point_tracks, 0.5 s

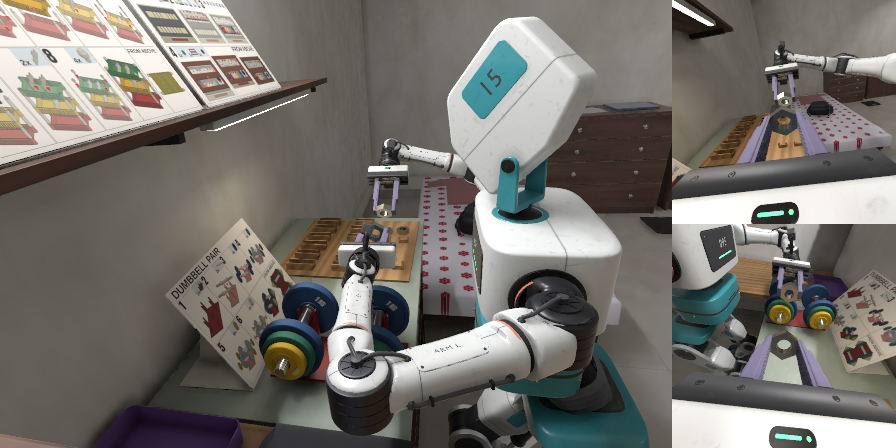R 149 -43 1192, -15 82 -55, -97 -1 26, 44. L 105 24 1029, 23 -34 91, 97 0 -24, 44. Base. Camera 695, -10 -91 -40
0: (386.7, 179.4, 1.259)
1: (394.1, 208.9, 1.184)
2: (373.2, 209.0, 1.201)
10: (367.8, 250.1, 0.919)
11: (386.7, 232.1, 1.021)
12: (362.5, 231.9, 1.036)
base: (0.000, 0.000, 0.000)

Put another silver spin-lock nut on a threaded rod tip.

0: (383.6, 184.5, 1.258)
1: (388.2, 213.8, 1.182)
2: (371.8, 213.4, 1.194)
10: (364.1, 254.2, 0.908)
11: (380.8, 235.5, 1.012)
12: (361.9, 235.4, 1.024)
